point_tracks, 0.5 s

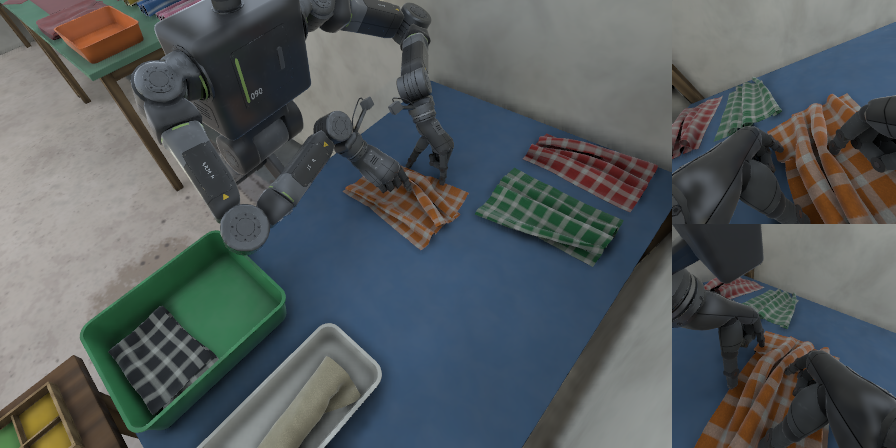R 147 -115 964, 35 33 88, 74 47 -47, 65, tips 15 -11 124, 15 96 126, 7 44 74, -10 40 66, -22 39 60. L 242 -136 982, -10 77 63, -74 -48 47, 64, tips 15 11 124, 15 -94 127, 6 -43 74, -10 -40 66, -21 -39 60. Base. Camera 740, -12 -61 -79
0: (380.1, 156.5, 0.859)
1: (378.3, 172.1, 0.984)
2: (405.1, 185.7, 0.944)
3: (0.015, -0.011, 0.124)
4: (0.015, 0.096, 0.126)
5: (0.007, 0.044, 0.074)
6: (-0.010, 0.040, 0.066)
7: (-0.022, 0.039, 0.060)
10: (438.8, 129.7, 0.907)
11: (413.1, 165.5, 1.002)
12: (440.3, 178.5, 0.962)
13: (0.015, 0.011, 0.124)
14: (0.015, -0.094, 0.127)
15: (0.006, -0.043, 0.074)
16: (-0.010, -0.040, 0.066)
17: (-0.021, -0.039, 0.060)
base: (0.000, 0.000, 0.000)

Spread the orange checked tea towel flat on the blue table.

0: (376.0, 164.6, 0.809)
1: (375.1, 179.6, 0.935)
2: (403.5, 196.1, 0.891)
3: (0.015, -0.010, 0.124)
4: (0.015, 0.104, 0.124)
6: (-0.010, 0.039, 0.065)
7: (-0.021, 0.039, 0.060)
10: (437.5, 125.7, 0.900)
11: (411.6, 162.1, 0.995)
12: (440.0, 175.4, 0.954)
14: (0.016, -0.103, 0.124)
16: (-0.010, -0.041, 0.066)
